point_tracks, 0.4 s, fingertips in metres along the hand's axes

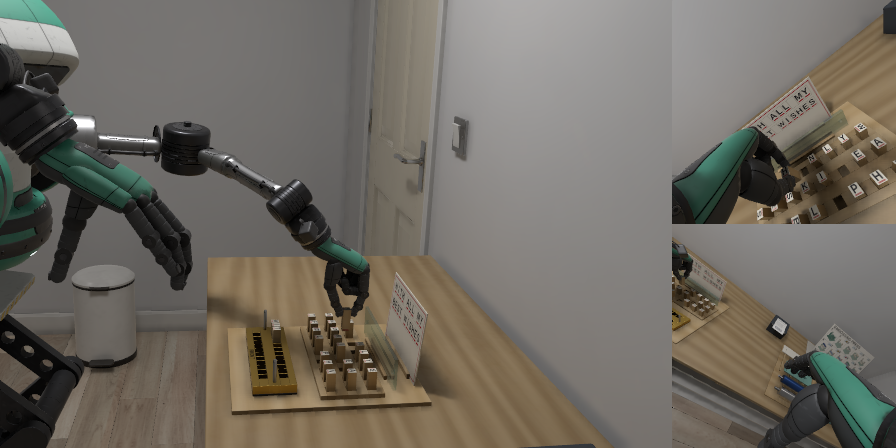R -216 47 719, -4 97 26, 99 1 12, 96, tips 15 -12 123, 21 106 124, 4 106 125, -13 107 122, -28 104 102. L 19 153 1290, -3 97 25, -98 1 -18, 1, tips 15 -35 124, 16 -59 125, 6 -44 69, -10 -40 61, -21 -40 55. Base. Camera 579, 4 -97 -26
0: (114.1, 151.0, 0.688)
1: (57.9, 269.9, 0.712)
2: (177.6, 270.8, 0.725)
3 thumb: (0.015, -0.012, 0.123)
4 index: (0.021, 0.106, 0.124)
5 middle: (0.004, 0.106, 0.125)
6 ring: (-0.013, 0.107, 0.122)
7 little: (-0.028, 0.104, 0.102)
10: (348.2, 244.0, 1.260)
11: (339.8, 308.6, 1.288)
12: (351.4, 308.2, 1.292)
13 thumb: (0.015, -0.035, 0.124)
14 index: (0.016, -0.059, 0.125)
15 middle: (0.006, -0.044, 0.069)
16 ring: (-0.010, -0.040, 0.061)
17 little: (-0.021, -0.040, 0.055)
base: (0.000, 0.000, 0.000)

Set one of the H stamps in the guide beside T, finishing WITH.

0: (113.7, 150.3, 0.688)
1: (57.6, 269.3, 0.712)
2: (177.4, 270.1, 0.725)
10: (298.4, 233.7, 1.251)
11: (291.3, 298.9, 1.280)
12: (302.5, 298.5, 1.284)
13 thumb: (0.016, -0.046, 0.121)
14 index: (0.018, -0.048, 0.121)
15 middle: (0.006, -0.044, 0.066)
16 ring: (-0.010, -0.041, 0.058)
17 little: (-0.021, -0.040, 0.053)
